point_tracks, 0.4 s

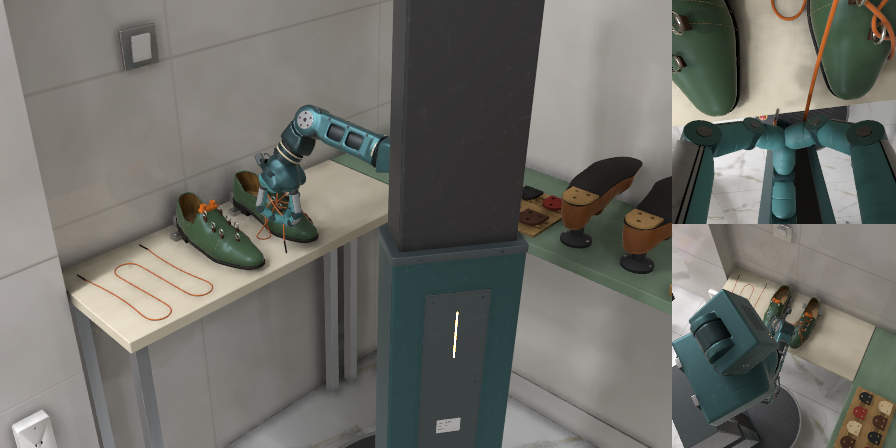R -112 -3 1731, 2 87 49, 99 -7 9, 0, tips 0 -6 138, 7 4 139, -7 4 139. Base. Camera 934, -1 -87 -49
0: (281.4, 172.3, 1.672)
1: (279.6, 221.9, 1.730)
2: (288.7, 221.3, 1.732)
3: (0.000, -0.006, 0.138)
4: (0.007, 0.004, 0.139)
5: (-0.007, 0.004, 0.139)
base: (0.000, 0.000, 0.000)

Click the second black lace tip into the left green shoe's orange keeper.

0: (268.3, 174.8, 1.712)
1: (266.6, 223.1, 1.770)
2: (275.5, 222.6, 1.772)
3: (0.000, 0.003, 0.131)
4: (-0.006, -0.004, 0.127)
5: (0.008, -0.005, 0.127)
